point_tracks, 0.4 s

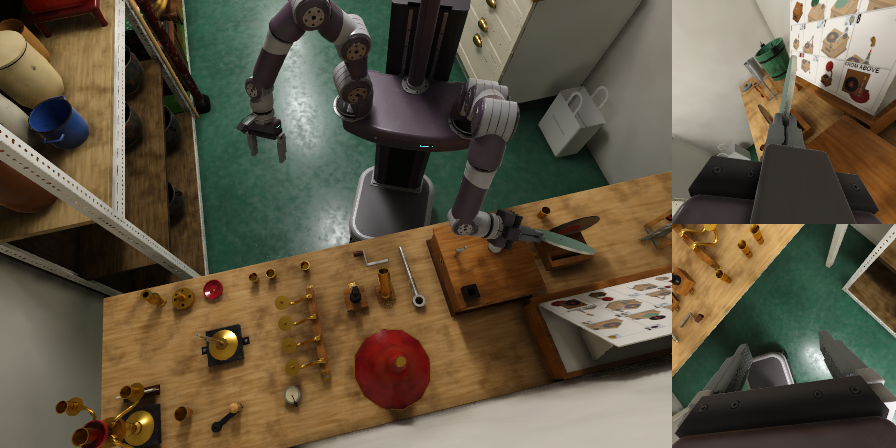R -219 -224 1262, 0 75 66, -92 -26 30, 94. L 546 32 1072, 96 18 19, -23 93 28, 7. Base. Camera 1289, -5 -40 -92
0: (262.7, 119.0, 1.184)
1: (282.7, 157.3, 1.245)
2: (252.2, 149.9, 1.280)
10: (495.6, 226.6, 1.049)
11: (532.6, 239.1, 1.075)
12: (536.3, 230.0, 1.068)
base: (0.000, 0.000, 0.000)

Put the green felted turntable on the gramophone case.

0: (262.7, 118.9, 1.184)
1: (282.6, 157.3, 1.245)
2: (252.2, 149.9, 1.280)
10: (479.1, 219.0, 1.082)
11: (519.5, 233.7, 1.086)
12: (522.8, 227.6, 1.076)
